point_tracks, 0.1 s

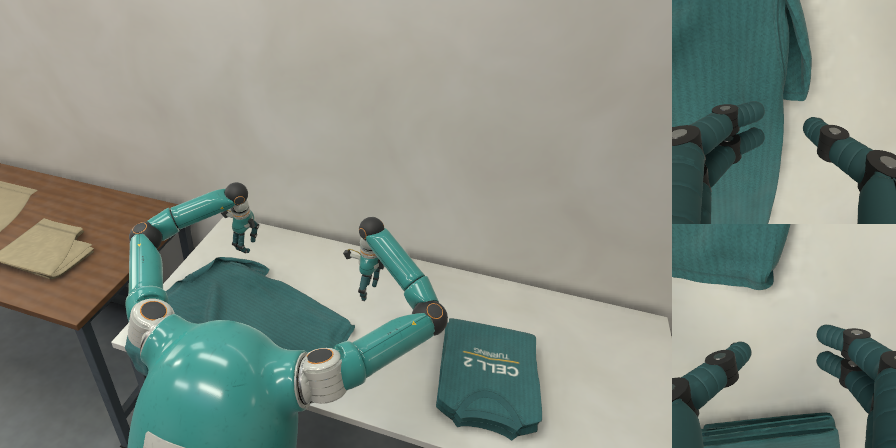R 98 203 1654, -1 80 60, 37 -55 75, 50, tips 0 -34 146, 12 33 147, -12 33 147. L -300 67 1826, 4 69 73, 50 -65 58, 29, tips 0 24 145, 12 -23 147, -12 -23 147. Base. Camera 1319, 2 -80 -60
0: (368.6, 258.8, 1.582)
1: (362.9, 295.5, 1.628)
2: (370.3, 280.9, 1.680)
3: (0.000, -0.034, 0.146)
4: (0.012, 0.033, 0.147)
5: (-0.012, 0.033, 0.147)
10: (241.8, 218.2, 1.738)
11: (251.9, 237.7, 1.840)
12: (243.4, 247.3, 1.811)
13: (0.000, 0.024, 0.145)
14: (0.012, -0.023, 0.147)
15: (-0.012, -0.023, 0.147)
base: (0.000, 0.000, 0.000)

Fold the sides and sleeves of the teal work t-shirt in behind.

0: (361.5, 264.1, 1.594)
1: (355.3, 300.2, 1.640)
2: (364.4, 285.9, 1.692)
5: (-0.012, 0.034, 0.147)
10: (245.4, 220.4, 1.765)
11: (254.7, 240.5, 1.864)
12: (246.1, 249.7, 1.834)
13: (0.000, 0.025, 0.146)
